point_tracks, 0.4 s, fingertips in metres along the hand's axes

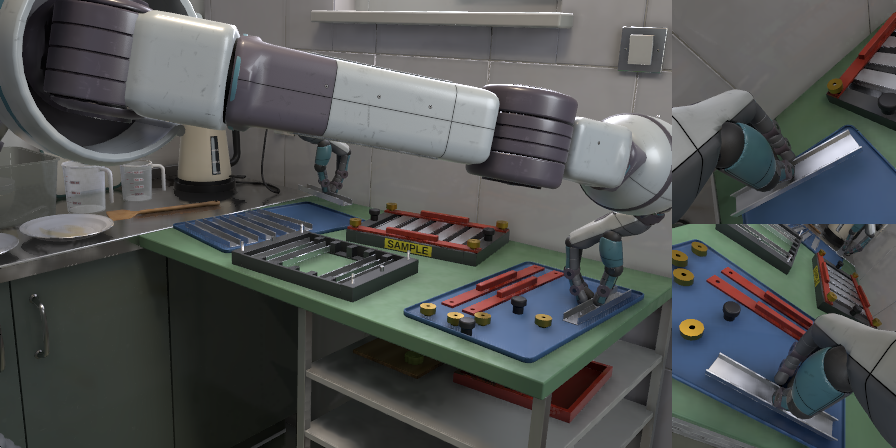R 454 125 1267, 2 97 23, -70 -15 70, 7, tips 22 44 154, 29 72 155, 5 71 154. L -17 -92 1814, -7 97 24, -81 8 -58, 0, tips 22 -49 153, 30 -66 154, 6 -67 155. Base. Camera 477, 2 -96 -27
0: (595.0, 227.9, 1.239)
1: (597.9, 295.2, 1.257)
2: (583.6, 291.9, 1.276)
3 thumb: (0.022, 0.044, 0.154)
4 index: (0.029, 0.072, 0.155)
5 middle: (0.005, 0.071, 0.154)
10: (331.7, 139.8, 1.786)
11: (325.2, 187.0, 1.808)
12: (331.6, 186.6, 1.820)
13 thumb: (0.022, -0.049, 0.153)
14 index: (0.030, -0.066, 0.154)
15 middle: (0.006, -0.067, 0.155)
base: (0.000, 0.000, 0.000)

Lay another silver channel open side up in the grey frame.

0: (594.9, 227.8, 1.240)
1: (597.6, 295.1, 1.257)
2: (583.6, 291.9, 1.276)
3 thumb: (0.021, 0.044, 0.154)
10: (328.9, 130.6, 1.701)
11: (323.3, 180.2, 1.727)
12: (331.0, 179.9, 1.735)
13 thumb: (0.024, -0.066, 0.147)
14 index: (0.029, -0.056, 0.151)
15 middle: (0.007, -0.061, 0.152)
